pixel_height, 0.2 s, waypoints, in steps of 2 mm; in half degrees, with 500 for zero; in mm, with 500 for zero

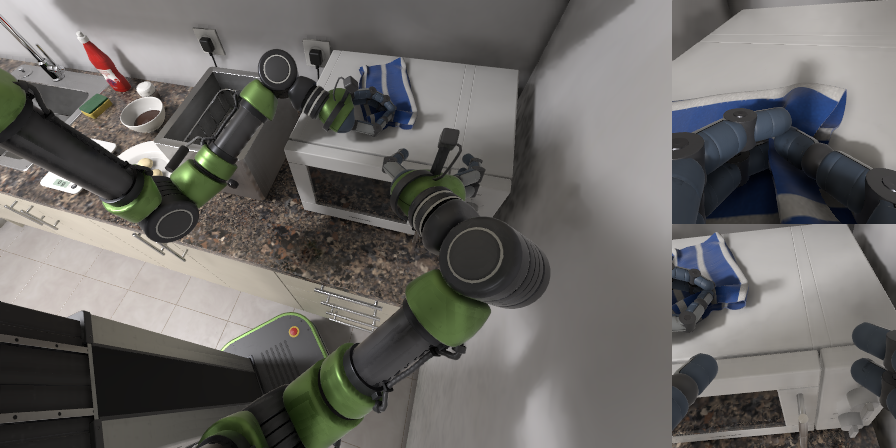R 119 382 312, 29 47 84, 95 0 -32, 79, tips 0 -49 145, 12 48 146, -12 47 146. L 71 470 521, 91 34 23, 13 31 -94, 0, tips 0 3 141, 12 -5 144, -12 -8 145. Camera 1669, -8 87 48, 100 9 0

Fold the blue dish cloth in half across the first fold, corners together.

R433161643500500500501t500500500i500500500m500500500 L387104608496499501501t500494497i500505498m500510496
